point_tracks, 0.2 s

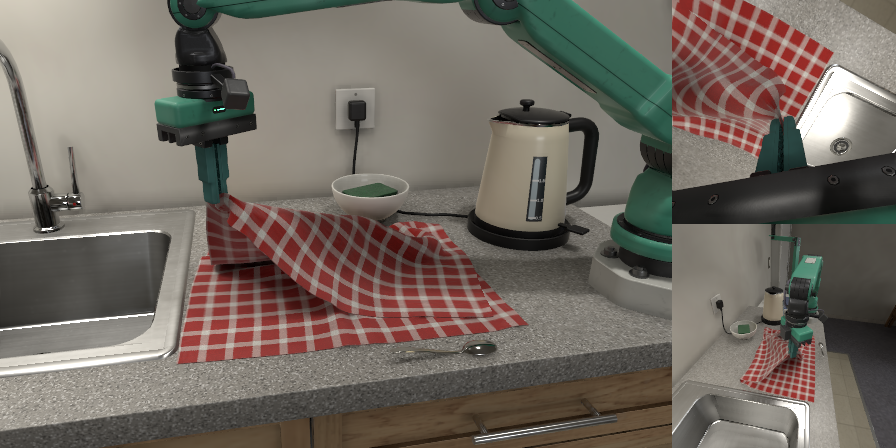R -152 -40 678, 1 92 39, -66 30 -69, 2. Camera 400, -1 -92 -38
0: (204.6, 94.5, 0.631)
1: (221.8, 188.8, 0.685)
2: (207.2, 193.4, 0.670)

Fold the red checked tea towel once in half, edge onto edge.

0: (193.2, 143.6, 0.614)
1: (210.6, 236.6, 0.667)
2: (197.6, 242.0, 0.653)
